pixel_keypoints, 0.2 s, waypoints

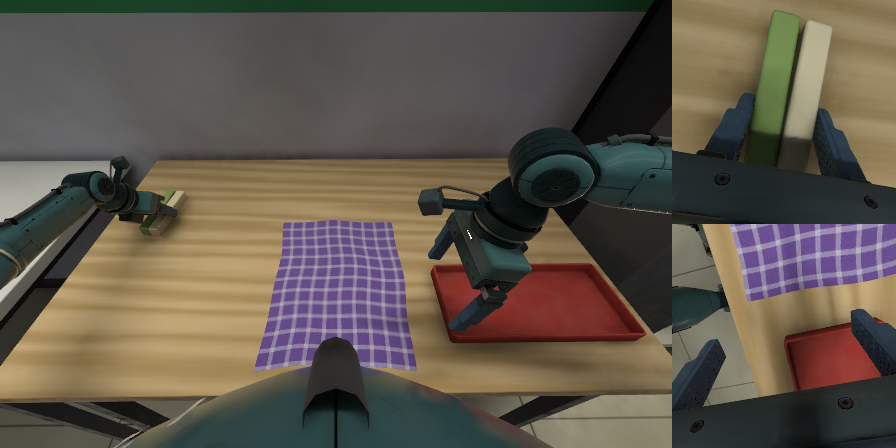R 165 90 420, -20 69 69, 0 -71 71, 110. L -457 -32 743, 5 17 98, 100 5 -6, 50. Base. Head 0 46. Camera 1333, 0 -70 -72

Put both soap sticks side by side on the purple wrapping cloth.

L290463500331480502321481498 B500500500
